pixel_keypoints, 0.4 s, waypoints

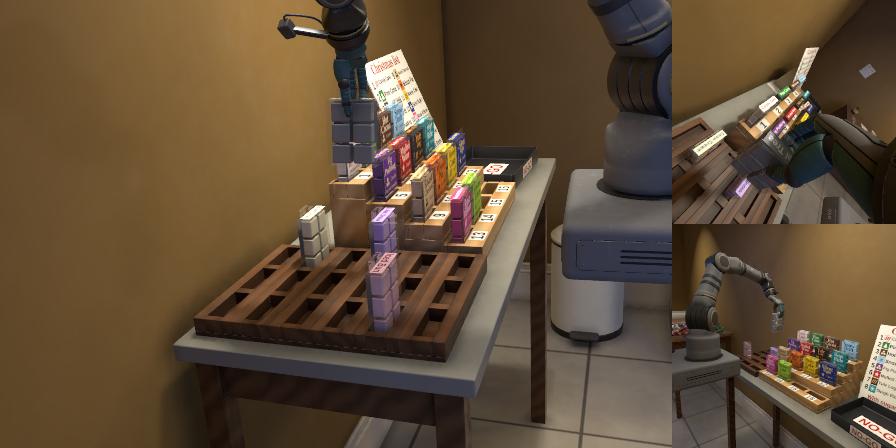R 24 -181 1095, 3 96 28, 31 -28 91, 20, tips 13 24 104, 17 56 105, 3 57 105. Base. Camera 1259, -10 -94 -32

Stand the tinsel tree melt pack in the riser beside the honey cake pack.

R570179545564293556573292537t501512496i500492498m500496499 B500500500
